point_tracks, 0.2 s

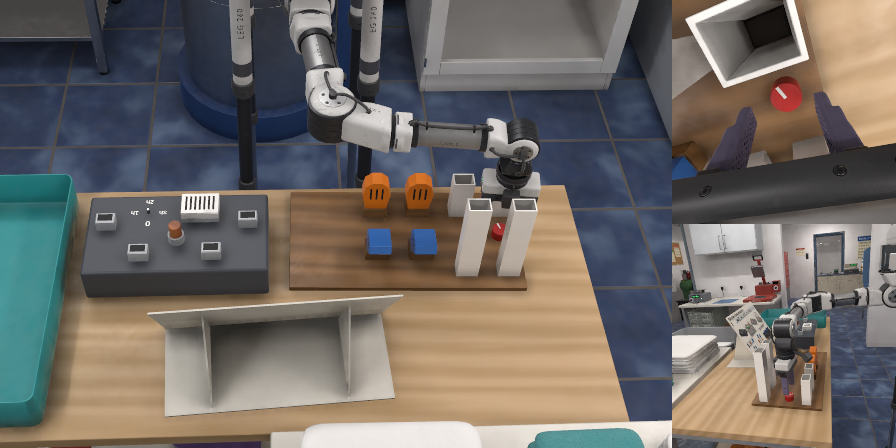R 342 -12 1966, -3 65 76, 100 8 -3, 56. Base. Camera 1541, 3 -65 -76
0: (511.1, 177.0, 1.875)
1: (482.6, 215.5, 1.967)
2: (519.6, 218.5, 1.965)
base: (0.000, 0.000, 0.000)

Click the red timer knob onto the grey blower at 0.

0: (511.7, 177.9, 1.877)
1: (483.4, 216.5, 1.969)
2: (520.4, 219.4, 1.967)
